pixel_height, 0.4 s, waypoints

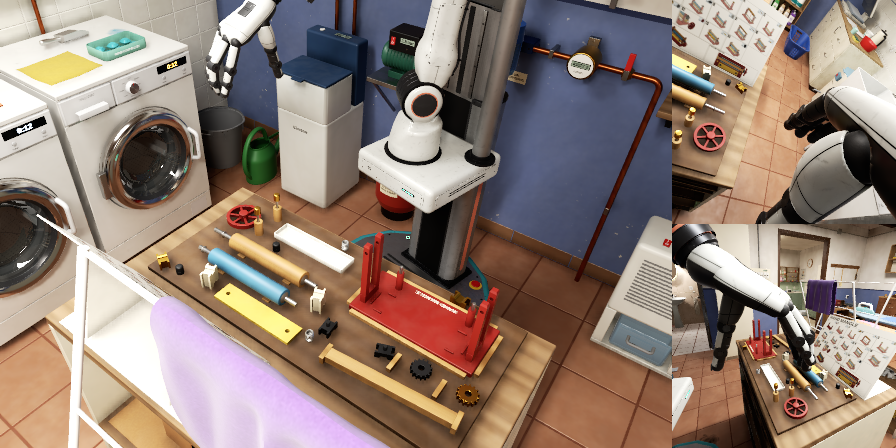R -195 596 1268, 0 100 0, -76 0 -65, 136, tips 21 -15 175, 30 148 177, 6 149 178, -18 150 173, -40 147 146. Base. Camera 909, 2 64 77, 100 -2 0

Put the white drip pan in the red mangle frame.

R250083304
